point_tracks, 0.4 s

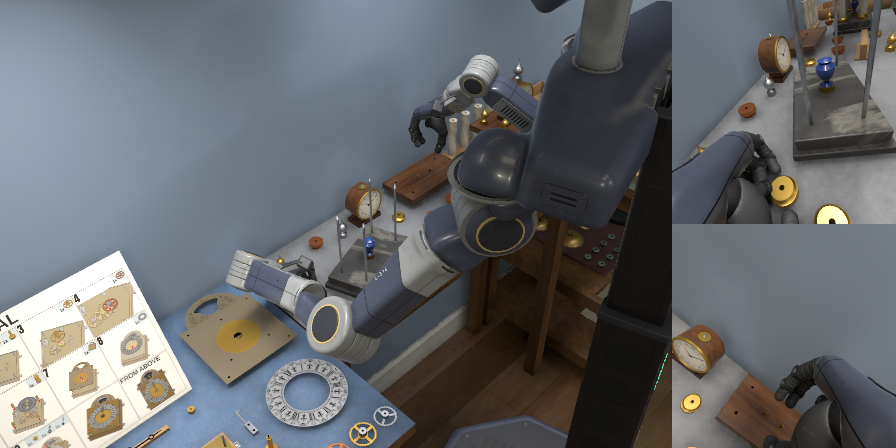R 216 -186 1614, 6 77 64, -71 -42 57, 37, tips 15 21 124, 23 72 125, 6 73 125, -10 41 66, -22 39 59. L -49 162 1498, 43 72 54, -15 65 -75, 25, tips 17 -19 106, 16 -75 108, 6 -44 75, -10 -40 66, -22 -39 59. Base. Camera 1889, -7 -77 -63
0: (429.1, 98.0, 1.537)
1: (437.4, 147.7, 1.598)
2: (418.4, 139.2, 1.630)
3: (0.015, 0.021, 0.124)
4: (0.023, 0.072, 0.125)
5: (0.006, 0.073, 0.125)
6: (-0.010, 0.041, 0.066)
7: (-0.022, 0.039, 0.059)
10: (286.5, 259.2, 1.433)
11: (310.6, 305.3, 1.482)
12: (314.2, 290.2, 1.515)
13: (0.017, -0.019, 0.106)
14: (0.016, -0.075, 0.108)
15: (0.006, -0.044, 0.075)
16: (-0.010, -0.040, 0.066)
17: (-0.022, -0.039, 0.059)
base: (0.000, 0.000, 0.000)

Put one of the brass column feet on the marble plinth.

0: (428.9, 98.0, 1.538)
1: (437.3, 147.8, 1.598)
2: (418.2, 139.2, 1.631)
5: (0.006, 0.072, 0.125)
6: (-0.010, 0.040, 0.066)
10: (286.6, 259.8, 1.434)
11: (310.9, 304.8, 1.485)
12: (314.0, 291.7, 1.514)
13: (0.017, -0.023, 0.106)
14: (0.017, -0.069, 0.108)
17: (-0.021, -0.039, 0.059)
